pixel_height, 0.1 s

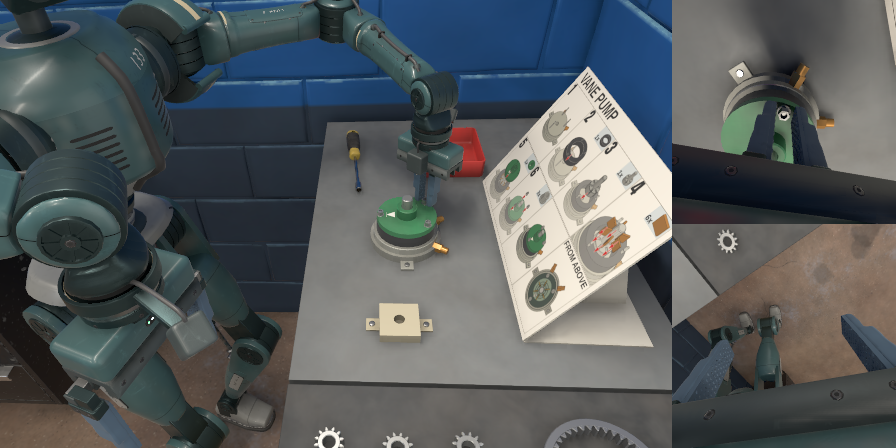R -180 390 235, 0 100 0, -37 0 -93, 110. L 140 555 705, 0 100 -1, 70 -1 -72, 17. Base. Camera 636, -4 66 75, 100 6 0

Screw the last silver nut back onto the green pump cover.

R168379245 L425196080500443501500 B500500500
